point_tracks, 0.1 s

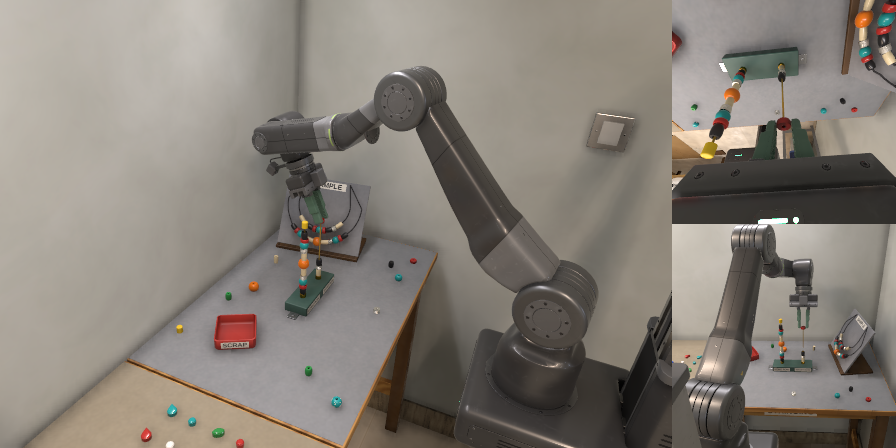R -38 -19 1189, 33 90 28, 40 -40 82, 20. Base. Camera 748, 5 -88 -47
0: (302.3, 170.0, 1.155)
1: (315.9, 218.6, 1.173)
2: (322.8, 212.3, 1.205)
base: (0.000, 0.000, 0.000)

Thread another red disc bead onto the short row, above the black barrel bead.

0: (302.1, 176.2, 1.163)
1: (316.0, 224.1, 1.182)
2: (322.2, 218.3, 1.211)
